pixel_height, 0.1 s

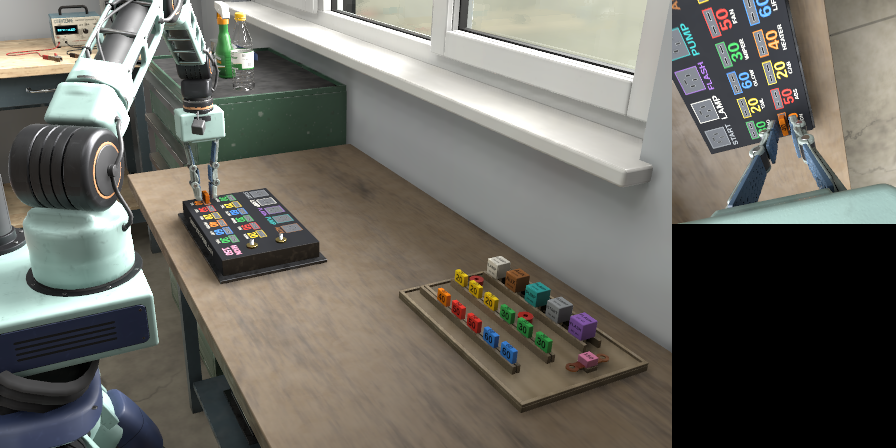R -290 571 1442, 0 100 -1, -91 0 -41, 21. Base. Camera 645, 0 41 91, 100 0 0

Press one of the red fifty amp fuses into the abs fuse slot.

R204185082500500500503
